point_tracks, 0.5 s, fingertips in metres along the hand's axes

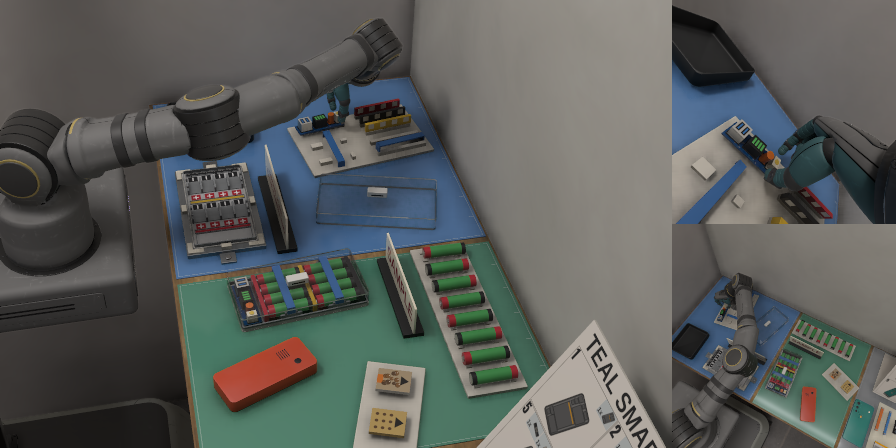R 2 -192 1754, -3 75 66, -39 -62 68, 14, tips 13 21 105, 13 58 105, 5 36 62. Base. Camera 1043, 1 -75 -66
0: (338.6, 48.8, 1.674)
1: (340.3, 115.2, 1.742)
2: (332.6, 104.4, 1.765)
3 thumb: (0.013, 0.021, 0.105)
4 index: (0.013, 0.058, 0.105)
5 middle: (0.005, 0.036, 0.062)
base: (0.000, 0.000, 0.000)

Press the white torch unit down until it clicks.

0: (334.0, 36.3, 1.681)
1: (337.1, 103.1, 1.748)
2: (329.5, 92.7, 1.772)
5 middle: (0.005, 0.037, 0.062)
